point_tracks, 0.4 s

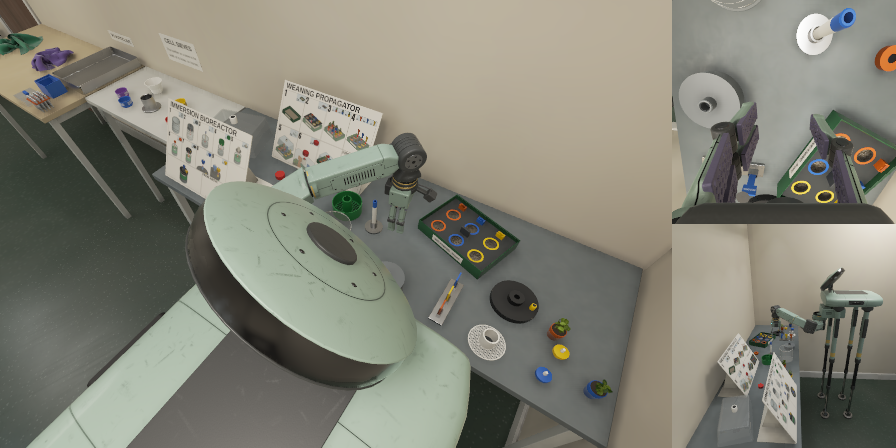R 184 -16 1012, 6 62 79, 42 -73 54, 56. Base. Camera 1736, -5 -63 -78
0: (402.5, 188.6, 0.918)
1: (394.3, 227.1, 0.992)
2: (402.8, 208.1, 1.033)
base: (0.000, 0.000, 0.000)

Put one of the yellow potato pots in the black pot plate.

0: (362.8, 188.4, 0.917)
1: (360.6, 227.8, 0.987)
2: (363.9, 207.6, 1.033)
